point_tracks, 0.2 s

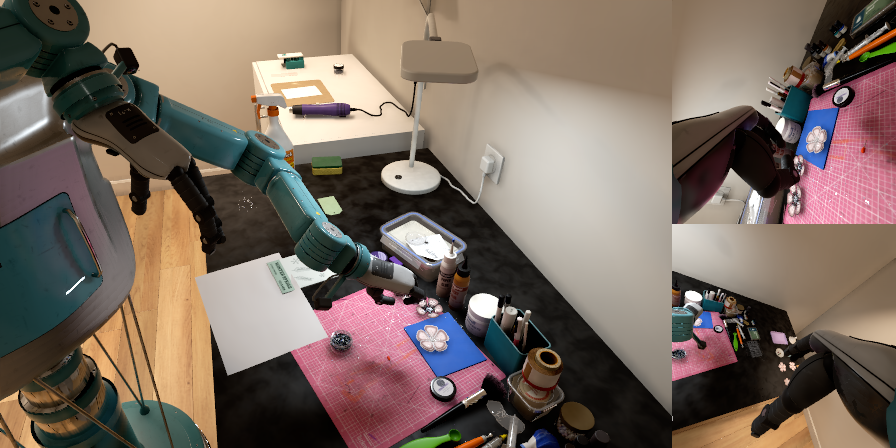R -183 -4 522, 0 80 60, 87 30 -40, 96, tips 15 -12 123, 21 106 124, 4 106 125. L 123 151 885, 26 57 78, -96 7 27, 6, tips 18 -32 106, 18 -62 108, 6 -43 74. Camera 754, 0 -80 -60
0: (148.3, 121.2, 0.450)
1: (138.2, 205.2, 0.545)
2: (212.6, 235.9, 0.499)
3: (0.015, -0.012, 0.123)
4: (0.021, 0.106, 0.124)
5: (0.004, 0.106, 0.125)
10: (388.8, 271.4, 0.791)
11: (392.6, 301.9, 0.888)
12: (405.8, 301.6, 0.881)
13: (0.018, -0.032, 0.106)
14: (0.018, -0.062, 0.108)
15: (0.006, -0.043, 0.074)

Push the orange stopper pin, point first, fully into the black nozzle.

0: (148.3, 121.2, 0.450)
1: (138.3, 205.1, 0.545)
2: (212.6, 235.9, 0.499)
10: (389.9, 277.7, 0.790)
11: (388.4, 313.1, 0.881)
12: (401.9, 312.1, 0.878)
13: (0.018, -0.033, 0.106)
